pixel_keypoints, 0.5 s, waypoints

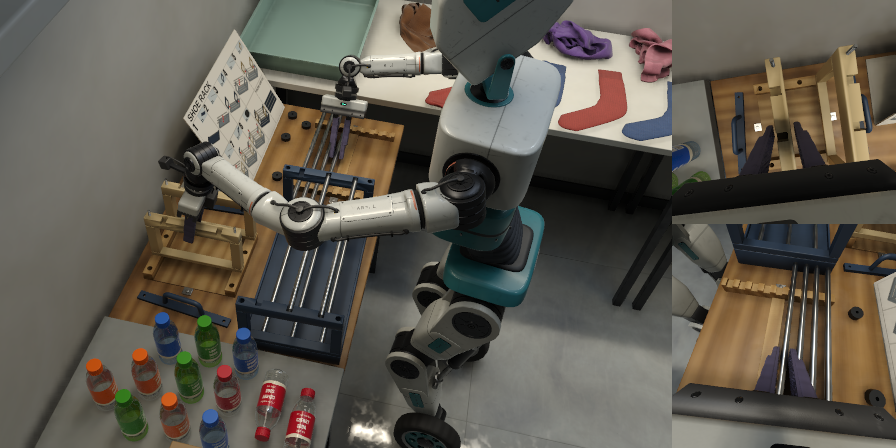R 3 -208 2091, -15 94 29, -98 -19 11, 18. L -351 16 1720, -23 61 76, 22 -72 65, 37. Base. Camera 2174, 4 -66 -75

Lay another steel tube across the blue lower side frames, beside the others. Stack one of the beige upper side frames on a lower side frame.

R506335500503395500497394499 L361462500358504493355513507 B500500500
